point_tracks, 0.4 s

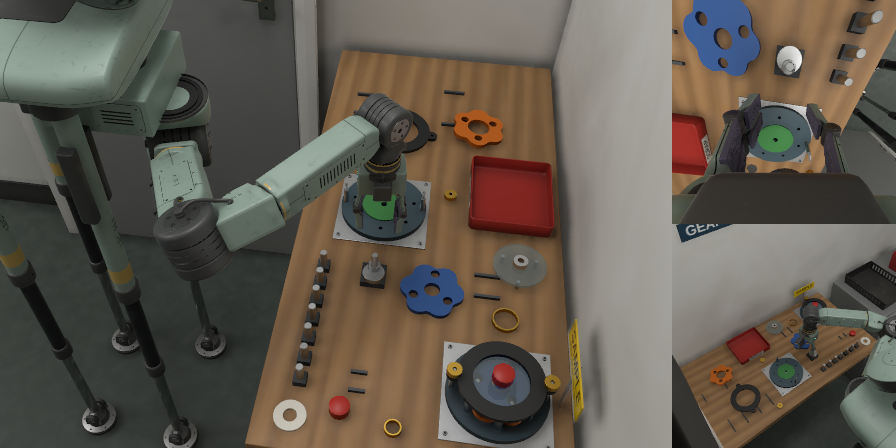R 80 -9 1358, 1 65 76, -100 1 0, 58. Base. Camera 1140, 0 -65 -76
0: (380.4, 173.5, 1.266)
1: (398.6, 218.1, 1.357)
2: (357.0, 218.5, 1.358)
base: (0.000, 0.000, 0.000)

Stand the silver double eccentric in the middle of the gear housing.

0: (377.1, 199.3, 1.240)
1: (394.2, 245.8, 1.327)
2: (354.3, 241.1, 1.335)
